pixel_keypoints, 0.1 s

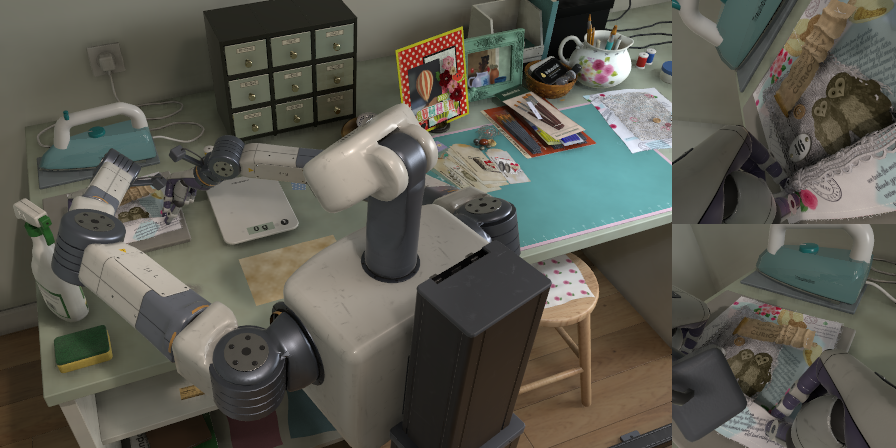R -379 -19 1540, -43 87 23, -55 -46 70, 0, tips 16 34 125, 17 49 125, 6 44 66, -10 42 58, -22 41 53. L -531 23 1492, -29 89 35, 57 46 -69, 0, tips 15 -38 124, 16 -54 125, 6 -45 65, -10 -42 57, -22 -41 52. Base. Camera 1344, -1 -74 -67

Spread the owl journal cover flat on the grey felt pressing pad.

R352415500333487503330481503t499510497i501491497m500500500r500500500l500500500 L265441500258517503255510503t501488497i501509497m500500499r500499499l500500500 B500500500
